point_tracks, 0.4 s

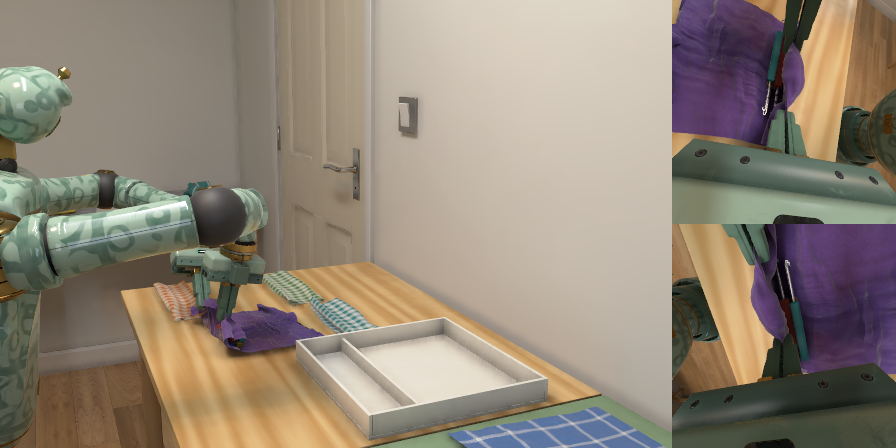R -218 176 1383, -22 96 19, 86 9 50, 2. L -276 164 1476, 18 88 -45, -88 -7 -48, 2. Base. Camera 521, -1 -98 -21
0: (234.7, 254.8, 1.361)
1: (217.7, 313.2, 1.378)
2: (228.3, 313.5, 1.389)
10: (196.9, 250.2, 1.529)
11: (196.9, 301.7, 1.470)
12: (207.1, 301.9, 1.481)
base: (0.000, 0.000, 0.000)

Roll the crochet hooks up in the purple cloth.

0: (245.3, 257.0, 1.371)
1: (221.3, 313.4, 1.381)
2: (232.3, 315.1, 1.393)
10: (202.7, 250.7, 1.535)
11: (199.8, 301.6, 1.473)
12: (210.7, 302.5, 1.485)
